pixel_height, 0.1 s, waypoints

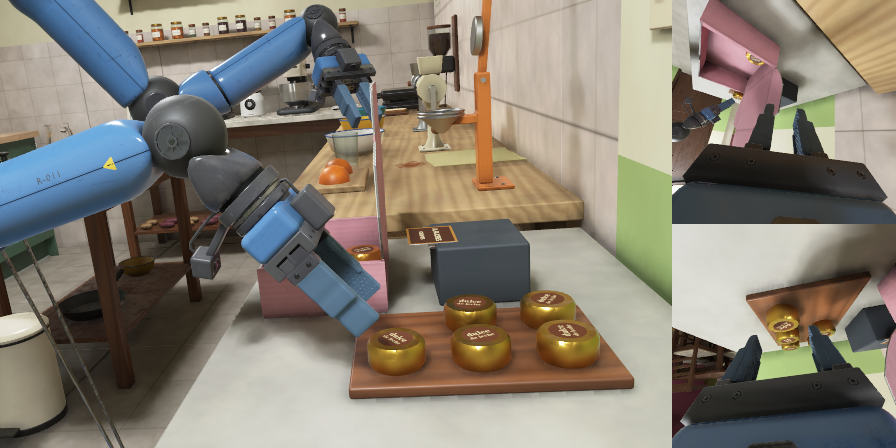R 4 216 544, 65 76 -6, 8 0 100, 67. L 41 80 1023, 30 71 -64, 90 0 43, 29. Base. Camera 293, -2 25 97, 100 9 0

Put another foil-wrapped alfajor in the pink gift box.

R371310068500500500500 L364115214500498501500 B501499500
